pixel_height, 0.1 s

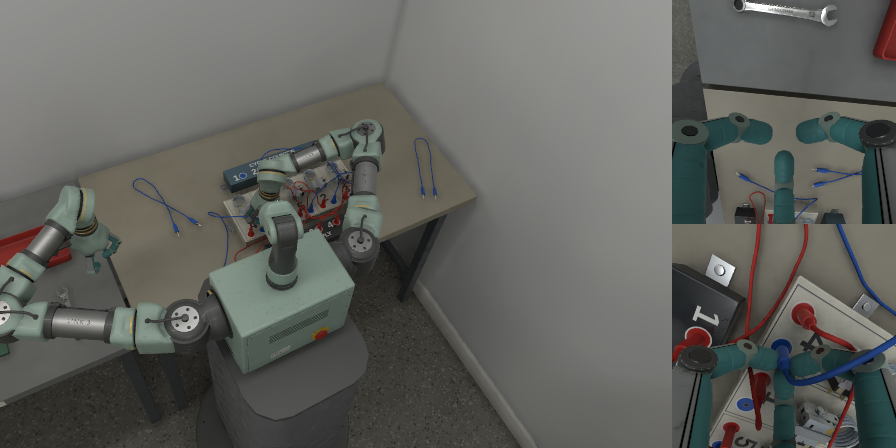R -53 1491 1026, -9 99 -5, -50 0 87, 6, tips 0 -14 133, 8 9 131, -6 4 129. L -459 1353 789, 0 100 -1, -91 0 41, 24, tips 0 20 133, 17 -10 132, -17 -10 133. Base. Camera 1540, 9 81 57, 99 -11 0

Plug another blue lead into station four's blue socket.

R262225049506500491494t500507496i495493495m502498498 L098259187500500500501t500500500i500500501m500500500 B500500500
